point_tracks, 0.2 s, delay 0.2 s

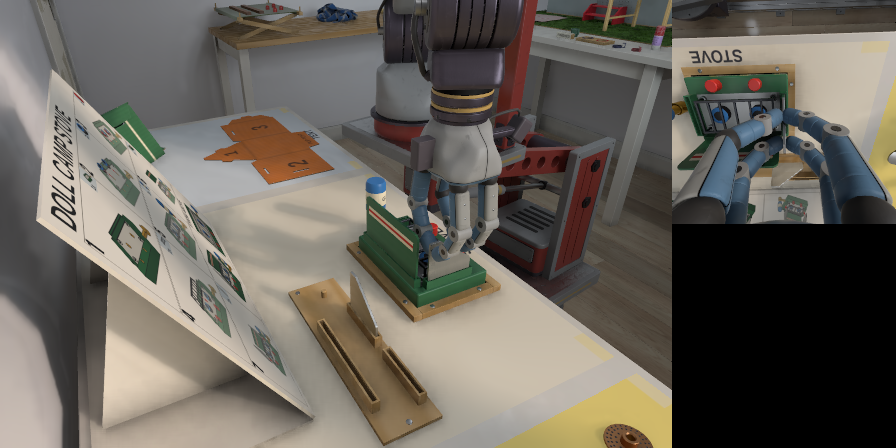R 130 21 559, 4 86 51, 43 45 -79, 0, tips 18 -8 146, 18 6 146, -18 8 146, -18 -8 146. Base. Camera 393, -4 -86 -51
0: (456.5, 142.7, 0.497)
1: (442.3, 236.8, 0.566)
2: (452.9, 245.0, 0.551)
3: (0.018, -0.008, 0.146)
4: (0.018, 0.006, 0.146)
5: (-0.018, 0.008, 0.146)
6: (-0.018, -0.008, 0.146)
base: (0.000, 0.000, 0.000)

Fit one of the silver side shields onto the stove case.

0: (456.3, 144.4, 0.498)
1: (438.6, 235.2, 0.573)
2: (456.8, 249.4, 0.546)
3: (0.018, -0.014, 0.146)
4: (0.018, 0.015, 0.147)
5: (-0.018, 0.015, 0.147)
6: (-0.018, -0.015, 0.147)
